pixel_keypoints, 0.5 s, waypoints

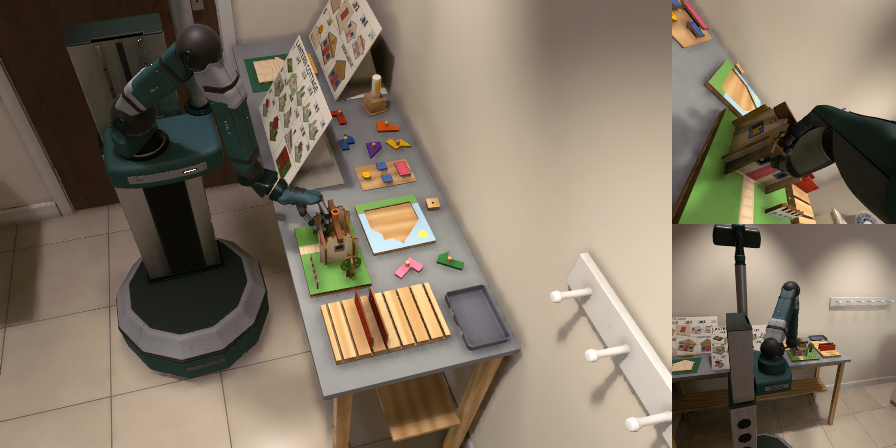R -43 3 1581, 37 83 42, 91 -23 -34, 3, tips 13 37 124, 21 52 125, 3 58 127. Base. Camera 2072, 1 -65 -76

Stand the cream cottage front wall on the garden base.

R465445501480503500485501502t501501500i500499500m500499500 B500500500
